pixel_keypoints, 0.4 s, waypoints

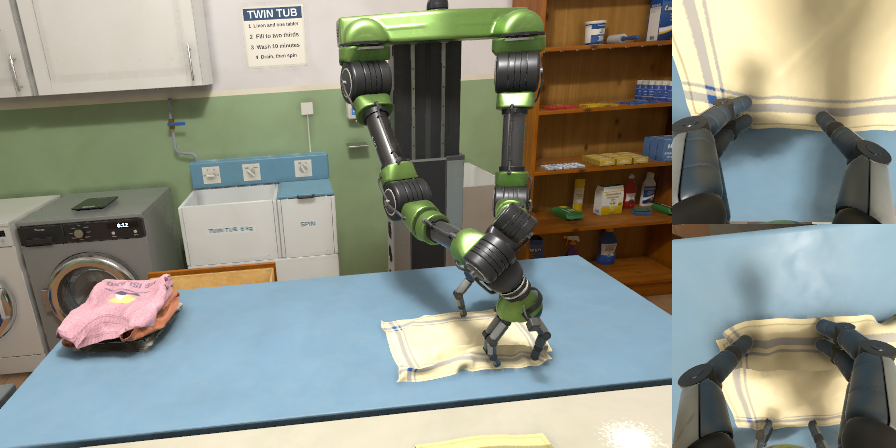R 374 274 1000, 3 95 30, -100 6 -7, 69, tips 0 -44 146, 12 43 146, -12 43 147. L 362 215 1191, 6 95 30, -100 6 1, 70, tips 0 44 145, 12 -43 146, -12 -43 146. Base. Camera 1458, -6 -95 -31

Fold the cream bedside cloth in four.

R681618500698692501654697500t500500500i500500500m500500500 L640553529619620529657616529t500500500i500500500m500499501 B500500500
